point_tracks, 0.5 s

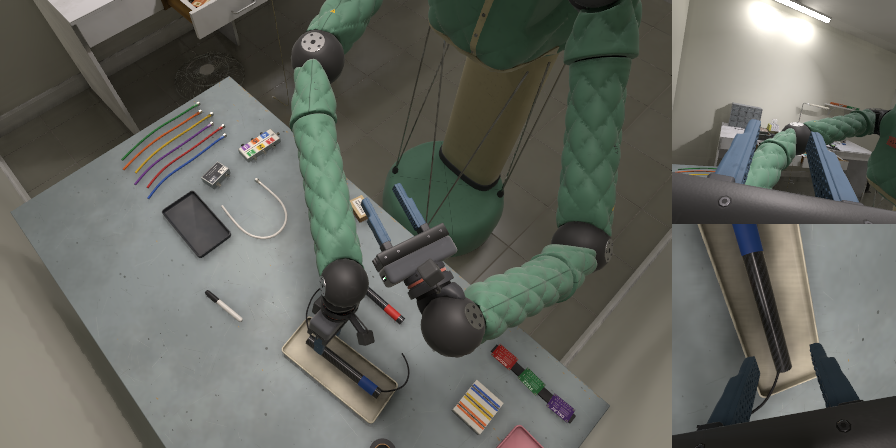R -18 247 980, -16 67 73, -60 52 -61, 49. L 72 -37 693, -45 -87 21, 89 -41 20, 45. Camera 1072, -3 -49 -87
0: (335.5, 308.0, 0.893)
1: (336.2, 327.3, 1.001)
2: (316.7, 349.0, 0.959)
10: (421.2, 269.1, 0.667)
11: (401.0, 190.2, 0.699)
12: (363.9, 207.2, 0.686)

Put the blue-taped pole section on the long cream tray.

0: (336.5, 300.7, 0.866)
1: (337.4, 321.1, 0.975)
2: (317.3, 343.3, 0.933)
10: (421.0, 269.2, 0.667)
11: (400.9, 190.3, 0.699)
12: (363.8, 207.3, 0.686)
